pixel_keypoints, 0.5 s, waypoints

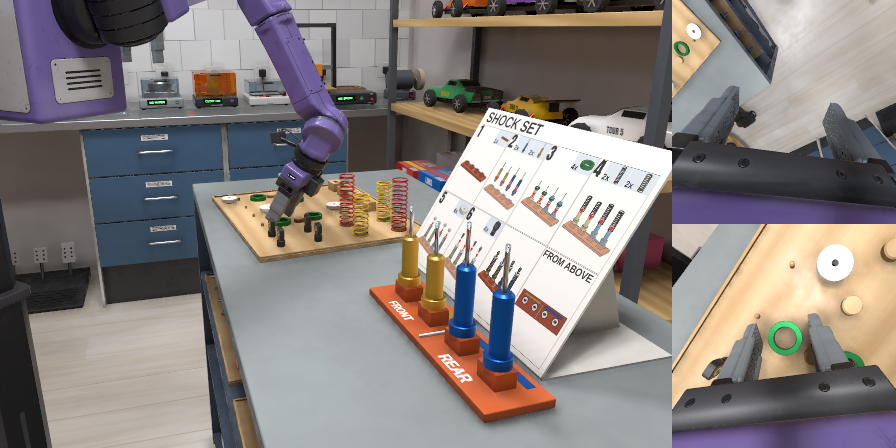R -116 -23 1254, -46 76 46, 39 -29 87, 52. L -464 -398 1432, 0 95 31, -88 -15 45, 94. Base. Camera 1220, 0 -95 -31

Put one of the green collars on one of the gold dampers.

R469417501436493501452478501 L301171500 B500500500
